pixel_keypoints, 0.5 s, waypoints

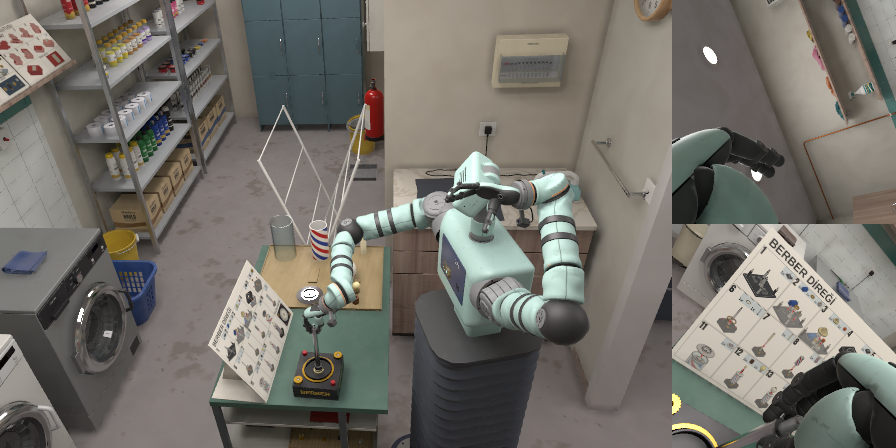R -69 337 1679, 6 82 57, -92 -18 35, 8, tips 12 29 104, 20 49 105, 4 49 105. L 276 -23 1108, -70 59 -41, 71 66 -24, 81, tips 13 10 103, 18 -89 104, 3 -90 105. Base. Camera 2340, -6 -82 -57

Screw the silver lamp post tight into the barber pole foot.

R474615500483658500472654501t500497500i500503500m500504500 L662435500t500500500i500500500 B500500500
